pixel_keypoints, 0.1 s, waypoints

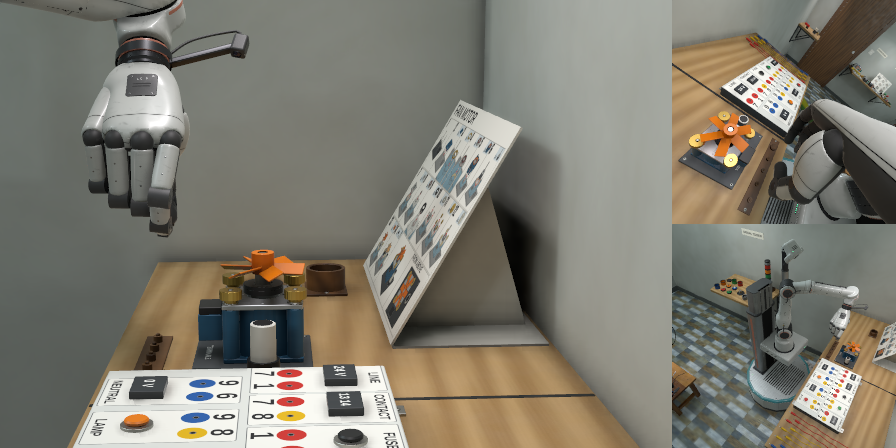R -194 10 1208, 2 98 20, 7 20 -98, 23, tips 23 36 155, 24 98 157, 9 62 105, -14 58 91, -31 55 83. Base. Camera 390, 0 -98 -19

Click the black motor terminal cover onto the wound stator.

R305319496312473497308484493t499499500i501501500m500500499r500500502l500501501 B500500500
